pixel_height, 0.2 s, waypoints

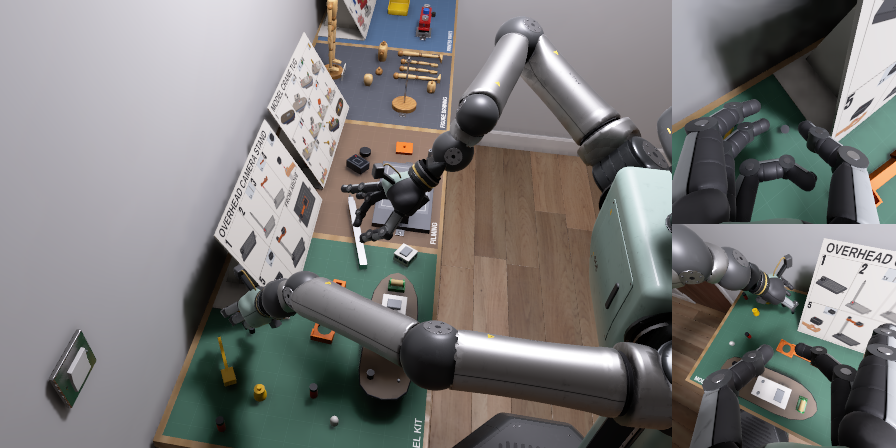R 64 862 831, -69 70 -18, -26 0 97, 24, tips 0 -22 144, 23 99 132, 0 20 146, -23 102 129. L -185 1088 794, -40 79 47, 75 -1 66, 33, tips 0 26 145, 23 -35 146, 0 -24 147, -23 22 98. Base. Camera 1188, 1 72 70, 100 -1 0

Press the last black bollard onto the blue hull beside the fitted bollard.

R362227326500500500499t500500500i500503497m500500500r500499501 L248317068500500500501t500501500i500499500m500500500r500500500 B500500500
